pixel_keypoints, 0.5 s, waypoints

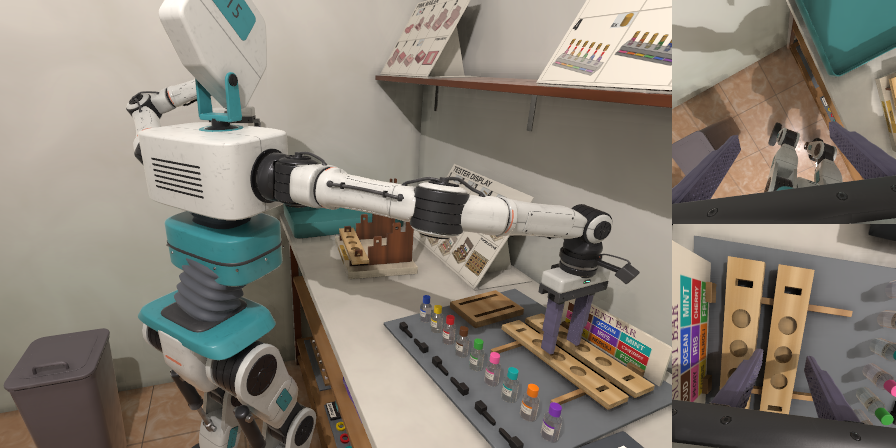R 462 241 854, 1 93 36, -93 15 -35, 61. L -325 -217 1384, 1 93 36, 100 1 -8, 128. Base. Camera 1407, -1 -93 -36

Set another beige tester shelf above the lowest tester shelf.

R729623520732689518703704519 L398347500 B500500500
